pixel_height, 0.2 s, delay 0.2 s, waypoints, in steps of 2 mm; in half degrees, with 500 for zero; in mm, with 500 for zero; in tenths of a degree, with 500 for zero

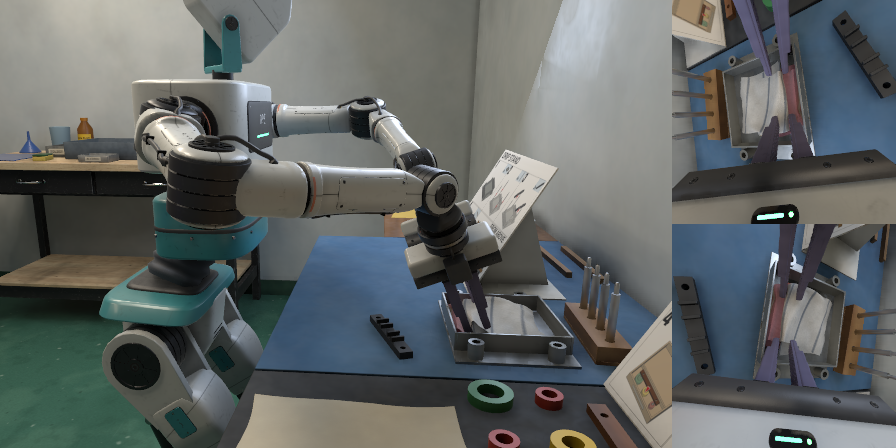R 225 339 770, 38 88 30, 93 -37 -8, 19. L 234 339 874, 32 88 -36, -93 37 8, 19. Base. Camera 1180, 0 23 97, 100 0 0

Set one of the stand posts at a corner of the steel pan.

R452300440500500499500 L446273440500500499501 B500500500
